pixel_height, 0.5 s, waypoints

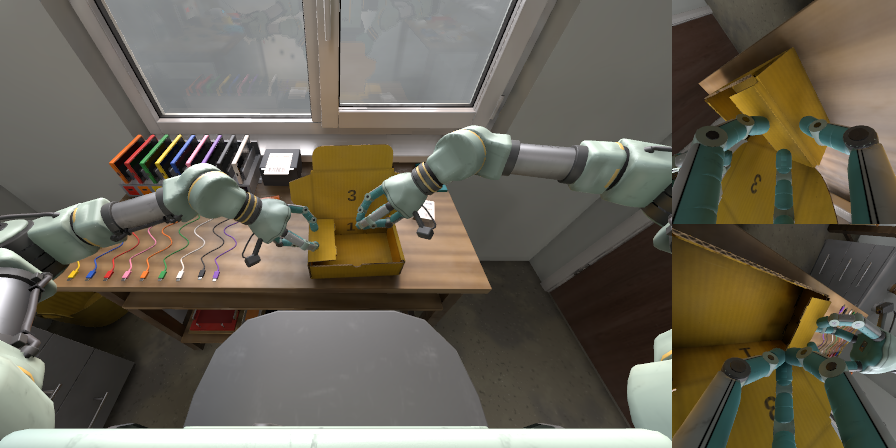R 63 413 362, -66 75 0, -75 -65 11, 1, tips 0 -7 148, 7 5 147, -9 5 147. L -63 456 350, 66 74 13, -74 67 -2, 37, tips 0 27 147, 23 -13 146, -23 -14 146. Base. Head 0 49. Camera 536, 0 76 65, 100 0 0

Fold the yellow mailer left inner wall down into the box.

R329234083497506498499t500506497i493495497m506496498 L307238077500500500498t500498500i499503500m501501500 B500500500
